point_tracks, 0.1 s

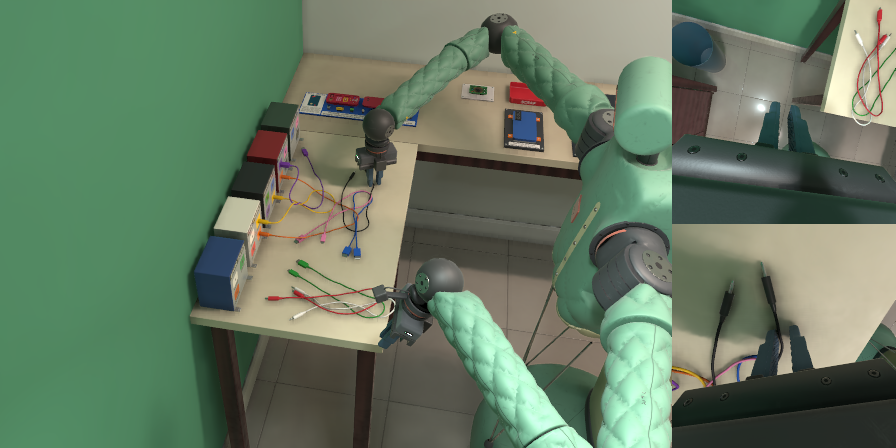R 112 -126 2125, -2 70 72, 96 -20 22, 16. L 101 233 1466, -43 61 67, 18 -67 72, 12. Base. Camera 1366, 1 -73 -68
0: (375.7, 148.6, 2.039)
1: (367.5, 181.2, 2.122)
2: (378.9, 178.9, 2.129)
10: (414.4, 306.4, 1.386)
11: (385.8, 331.6, 1.478)
12: (383.7, 343.9, 1.455)
base: (0.000, 0.000, 0.000)

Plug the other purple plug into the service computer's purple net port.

0: (375.8, 148.5, 2.039)
1: (367.5, 181.0, 2.121)
2: (378.9, 178.8, 2.129)
10: (414.6, 306.4, 1.386)
11: (385.9, 331.5, 1.478)
12: (383.9, 343.8, 1.455)
